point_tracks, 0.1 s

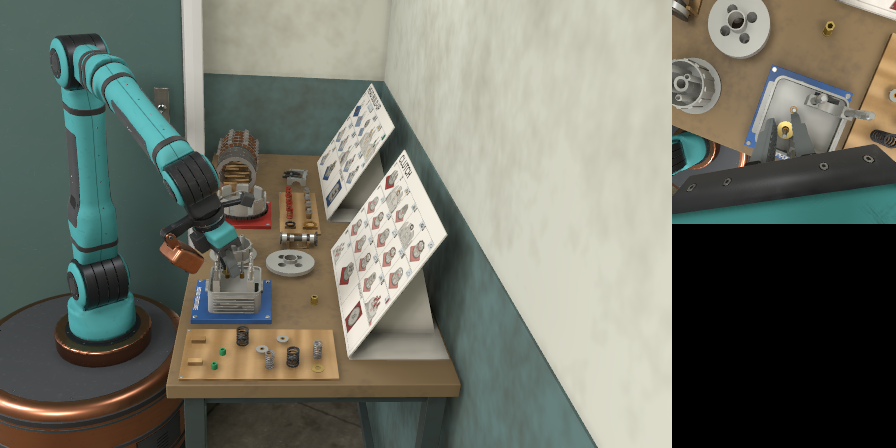R -215 89 1408, 23 77 60, 61 36 -70, 21. Camera 776, 7 -90 -44
0: (209.2, 221.5, 1.336)
1: (224.3, 262.7, 1.422)
2: (234.4, 270.9, 1.393)

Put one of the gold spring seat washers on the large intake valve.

0: (209.0, 224.0, 1.338)
1: (224.5, 265.4, 1.423)
2: (233.8, 273.0, 1.396)
